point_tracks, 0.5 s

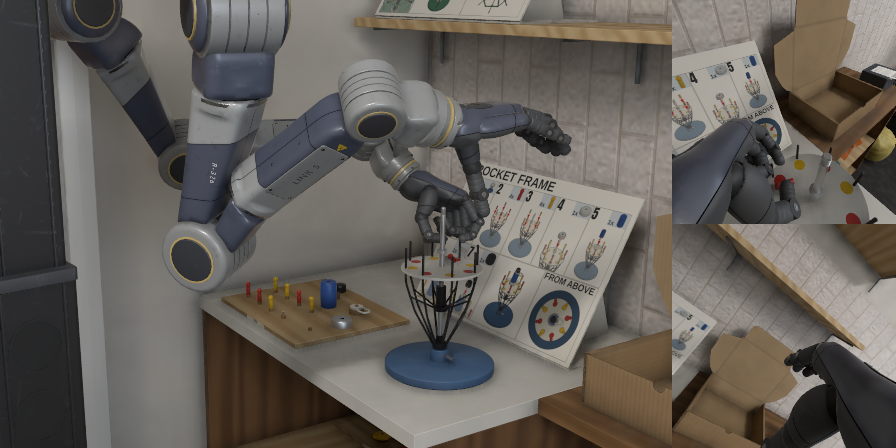R 216 -58 1146, 50 73 47, 72 -65 24, 96, tips 15 -12 123, 21 106 124, 4 106 125, -13 107 122, -28 104 102. L 188 35 1519, 11 93 -35, -98 5 -17, 9, tips 17 -30 107, 18 -64 108, 6 -44 75, -10 -40 66, -21 -39 59. Base. Camera 597, 0 -97 -24
0: (470.8, 96.8, 1.090)
1: (481.7, 206.5, 1.132)
2: (546.2, 144.8, 1.160)
3: (0.015, -0.012, 0.123)
4: (0.021, 0.106, 0.124)
5: (0.004, 0.106, 0.125)
6: (-0.013, 0.107, 0.122)
7: (-0.028, 0.104, 0.102)
10: (441.3, 176.2, 1.561)
11: (443.6, 245.2, 1.516)
12: (461.0, 244.2, 1.521)
13: (0.017, -0.030, 0.107)
14: (0.018, -0.064, 0.108)
15: (0.006, -0.044, 0.075)
16: (-0.010, -0.040, 0.066)
17: (-0.021, -0.039, 0.059)
base: (0.000, 0.000, 0.000)

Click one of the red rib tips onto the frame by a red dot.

0: (470.8, 96.8, 1.090)
1: (481.8, 206.5, 1.132)
2: (546.2, 144.8, 1.160)
10: (440.8, 182.7, 1.562)
11: (443.1, 251.8, 1.518)
12: (460.5, 250.9, 1.523)
15: (0.006, -0.043, 0.074)
17: (-0.022, -0.039, 0.059)
